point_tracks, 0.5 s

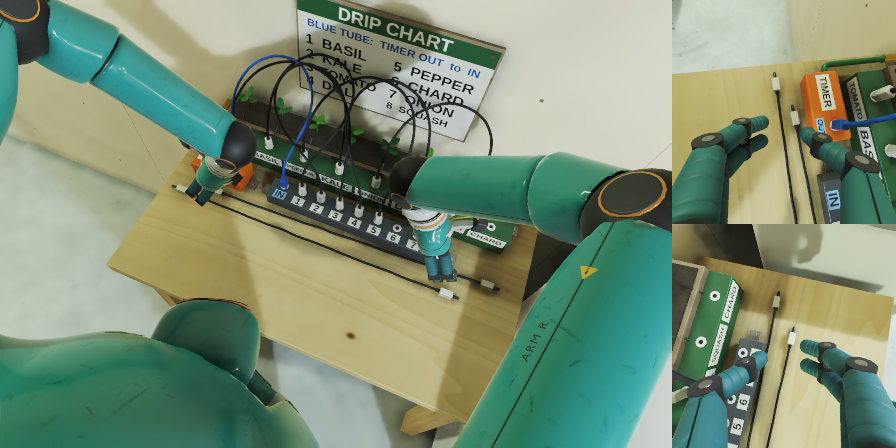R 193 61 791, 37 50 78, -12 86 -49, 35, tips 0 -27 145, 12 25 147, -12 25 146. L -247 -82 883, -39 16 90, 56 -74 37, 34, tips 0 26 146, 12 -25 147, -12 -25 147. Base. Camera 1567, 3 -48 -88
0: (430.6, 223.4, 0.697)
1: (444.5, 243.5, 0.804)
2: (444.5, 271.5, 0.777)
3: (0.000, -0.027, 0.145)
4: (0.012, 0.025, 0.147)
5: (-0.012, 0.025, 0.146)
10: (219.9, 164.8, 0.775)
11: (219.0, 171.9, 0.893)
12: (200.8, 191.4, 0.873)
13: (0.000, 0.026, 0.146)
14: (0.012, -0.025, 0.147)
15: (-0.012, -0.025, 0.147)
base: (0.000, 0.000, 0.000)

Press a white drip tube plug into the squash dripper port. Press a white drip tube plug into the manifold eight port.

0: (413.8, 250.9, 0.776)
1: (443.9, 269.3, 0.866)
2: (450.2, 292.9, 0.828)
3: (0.000, -0.027, 0.146)
4: (0.012, 0.026, 0.147)
10: (201.0, 171.0, 0.843)
11: (191.2, 172.3, 0.953)
12: (168.2, 182.6, 0.924)
13: (0.000, 0.027, 0.146)
14: (0.012, -0.024, 0.146)
